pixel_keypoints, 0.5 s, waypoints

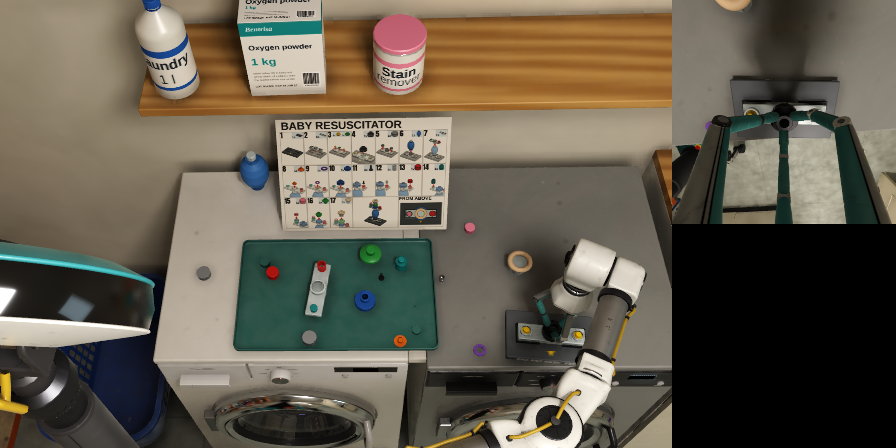R 492 231 1605, 4 54 84, 81 48 -34, 20, tips 0 -15 199, 14 8 199, -15 8 199. Base. Camera 1564, -4 -54 -84

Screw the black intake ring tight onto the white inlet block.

R729617500718644500716659501t500515495i479488491m520489492 B500500500
